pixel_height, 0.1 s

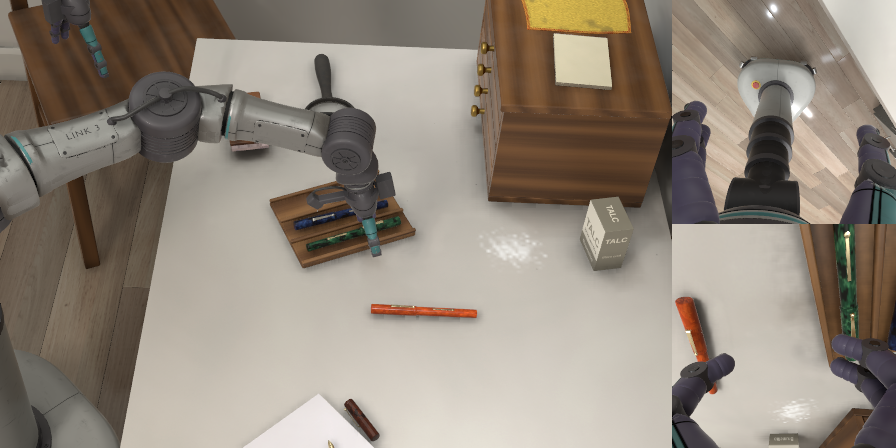R 76 1095 993, 21 98 0, -17 3 99, 53, tips 0 -33 88, 8 31 89, -8 31 89. L -311 938 1166, 0 100 0, 68 0 -73, 83, tips 0 50 96, 8 -49 97, -8 -49 97. Camera 1156, 2 73 68, 100 -3 0

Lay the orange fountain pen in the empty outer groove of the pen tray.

R390264051502510488483t500510496i500490496m500490496 L080051218
